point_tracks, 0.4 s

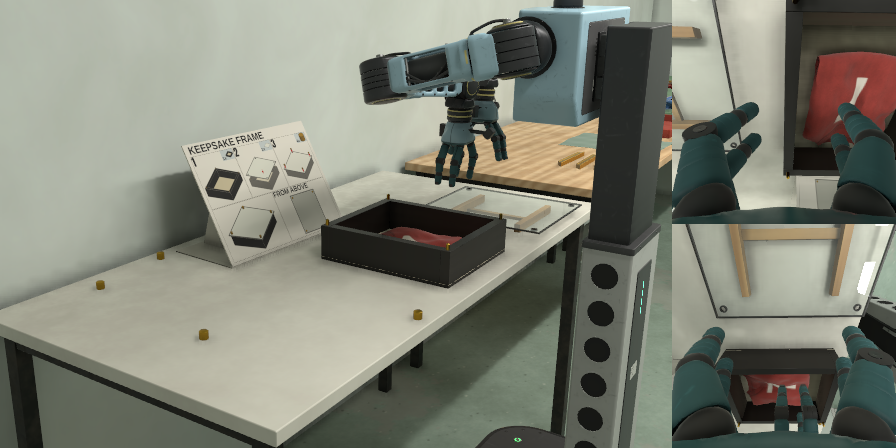R 366 -185 2111, -5 97 23, 82 17 -55, 112, tips 19 -66 131, 19 66 131, -19 66 131, -19 -66 131. L 295 -119 1998, 0 95 30, -57 25 -79, 78, tips 19 62 131, 19 -33 131, -19 -33 131, -19 61 132. Base. Camera 1446, 0 -96 -30
0: (481.0, 104.4, 2.084)
1: (453.8, 148.1, 2.147)
2: (500.5, 154.3, 2.075)
3: (0.019, -0.066, 0.131)
4: (0.019, 0.066, 0.131)
5: (-0.019, 0.066, 0.131)
6: (-0.019, -0.066, 0.131)
10: (458.1, 125.5, 1.962)
11: (446.5, 178.2, 1.960)
12: (464.6, 170.2, 2.037)
13: (0.019, 0.062, 0.131)
14: (0.019, -0.033, 0.131)
15: (-0.019, -0.033, 0.131)
16: (-0.019, 0.061, 0.132)
base: (0.000, 0.000, 0.000)

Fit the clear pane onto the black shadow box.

0: (481.0, 104.4, 2.084)
1: (453.8, 148.1, 2.148)
2: (500.5, 154.3, 2.076)
10: (458.0, 125.5, 1.962)
11: (446.5, 178.2, 1.960)
12: (464.5, 170.2, 2.037)
base: (-0.009, -0.079, 0.000)
